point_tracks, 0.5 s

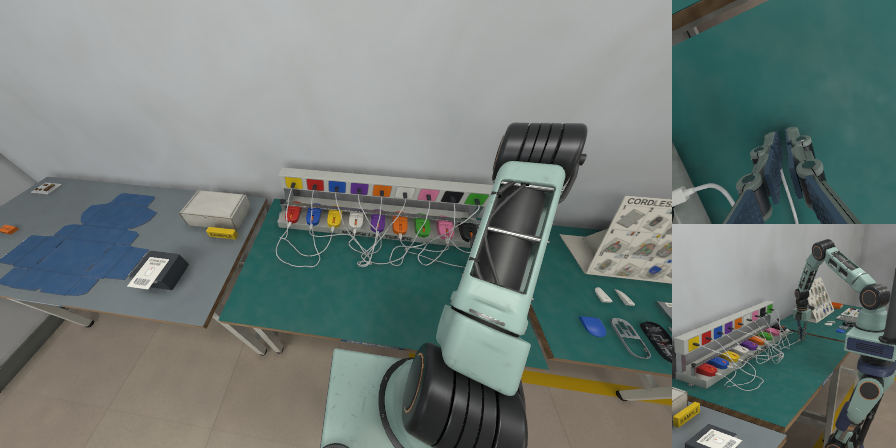R 518 165 829, 16 68 71, -28 72 -63, 8. Base. Camera 770, 0 -65 -76
0: (485.5, 247.9, 0.744)
1: (474.6, 264.3, 0.838)
2: (475.4, 270.7, 0.821)
base: (0.000, 0.000, 0.000)

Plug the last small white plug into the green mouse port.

0: (484.0, 244.9, 0.759)
1: (473.4, 261.3, 0.854)
2: (474.2, 267.5, 0.836)
